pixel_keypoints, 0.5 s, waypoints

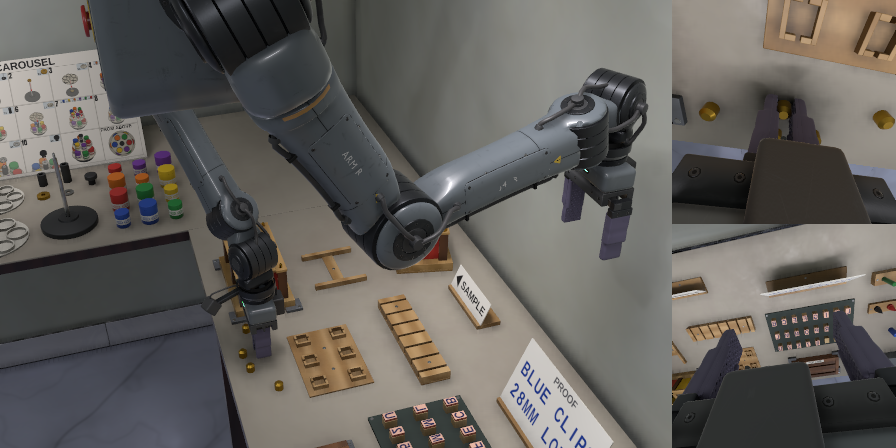R 370 10 1201, 3 84 54, 29 51 -81, 94. L -139 230 1546, 3 84 54, 29 51 -81, 15. Base. Camera 1035, -3 -84 -54

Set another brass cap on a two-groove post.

R763401500 L419480527425563530423555521 B500500500
